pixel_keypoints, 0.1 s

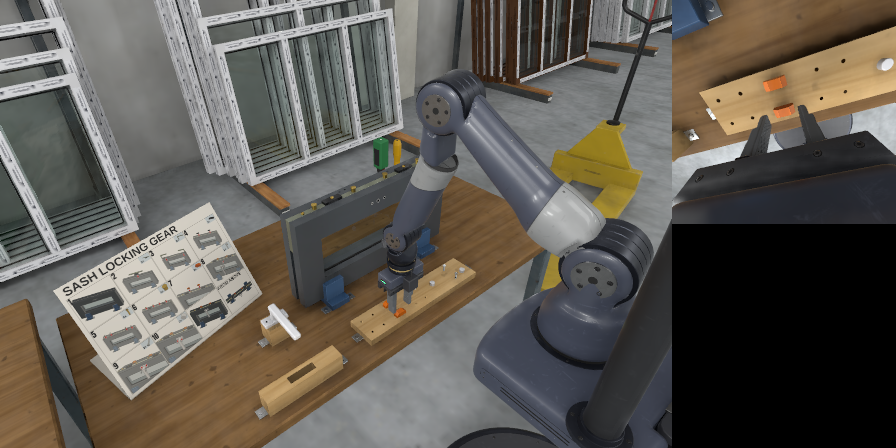R 165 204 1142, 6 82 57, 80 -38 46, 41. Base. Camera 1629, -6 -82 -57

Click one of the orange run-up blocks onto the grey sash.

R564568506554630505571613506 B500500500
